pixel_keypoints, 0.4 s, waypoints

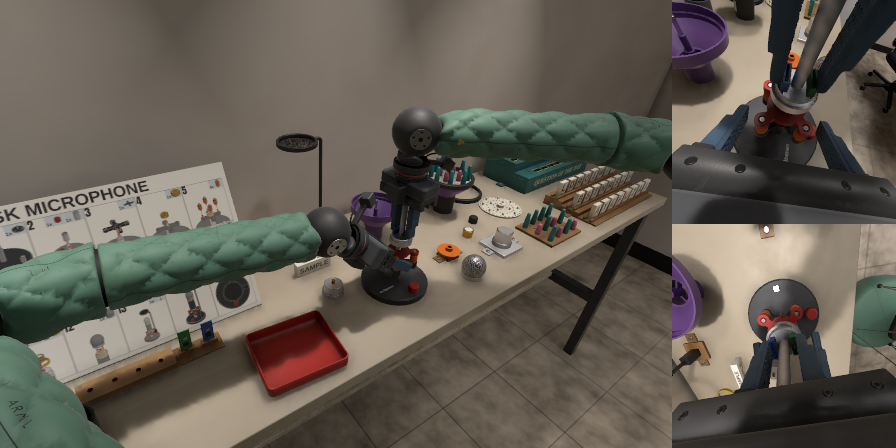R 139 9 818, -3 84 54, 62 44 -65, 30. L 114 65 836, 63 24 73, 60 44 -67, 85. Camera 587, 4 -84 -54

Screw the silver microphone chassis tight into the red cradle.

R573427500562502488569508512 L519527500563556517542534485
